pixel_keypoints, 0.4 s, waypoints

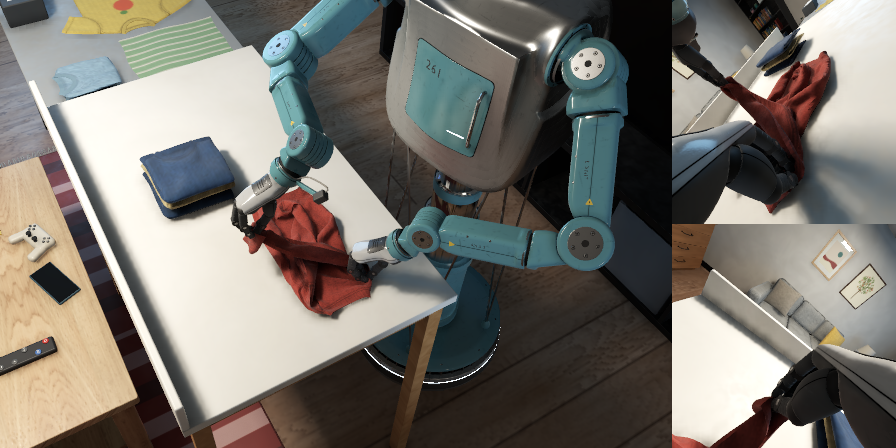R -164 13 1352, -11 66 74, -94 16 -29, 0, tips 15 43 123, 21 55 125, 5 54 124. L 67 109 1427, -3 64 77, 99 14 -8, 0, tips 17 -43 122, 22 -56 125, 5 -50 122. Base. Camera 1171, 3 -65 -76

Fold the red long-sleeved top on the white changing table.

R420445501423506501414508501t505533481i499475487m500490495 L534523501535577501526574501t504468482i497524488m499506496 B500500500
